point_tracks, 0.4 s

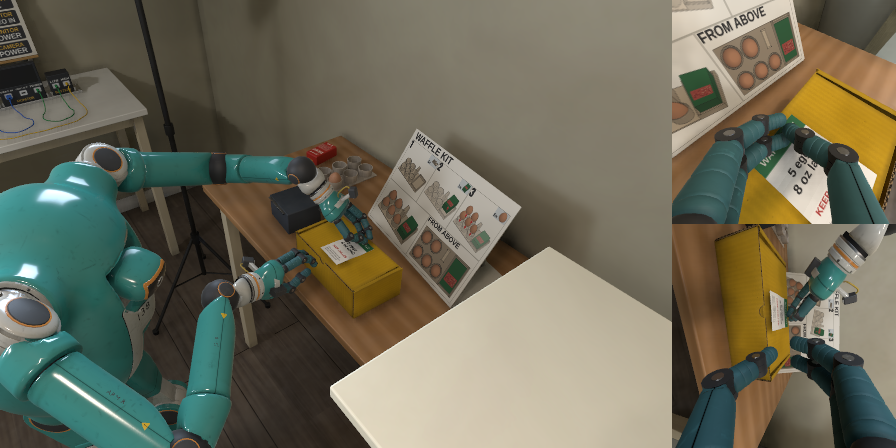R -66 99 1105, 67 -19 71, 25 -85 -46, 13, tips 0 -16 145, 12 15 147, -12 15 146. L 72 36 1241, 67 71 23, -36 58 -73, 0, tips 0 7 144, 12 -6 146, -12 -1 143. Base. Camera 916, 0 -78 -62
0: (265.0, 280.8, 1.019)
1: (304.2, 272.1, 1.113)
2: (307.5, 260.3, 1.097)
3: (0.000, -0.016, 0.145)
4: (0.012, 0.015, 0.147)
5: (-0.012, 0.015, 0.146)
10: (331.8, 203.5, 1.213)
11: (362.0, 239.3, 1.234)
12: (364.5, 234.6, 1.248)
13: (0.000, 0.007, 0.144)
14: (0.012, -0.006, 0.146)
15: (-0.012, -0.001, 0.143)
base: (0.000, 0.000, 0.000)

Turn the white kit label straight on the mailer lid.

0: (265.6, 280.4, 1.020)
1: (304.7, 271.7, 1.114)
2: (308.0, 260.0, 1.098)
3: (0.000, -0.015, 0.145)
5: (-0.012, 0.014, 0.146)
10: (331.4, 206.8, 1.218)
11: (361.0, 242.8, 1.240)
12: (363.4, 238.0, 1.254)
13: (0.000, 0.006, 0.143)
14: (0.012, -0.006, 0.145)
15: (-0.012, -0.006, 0.146)
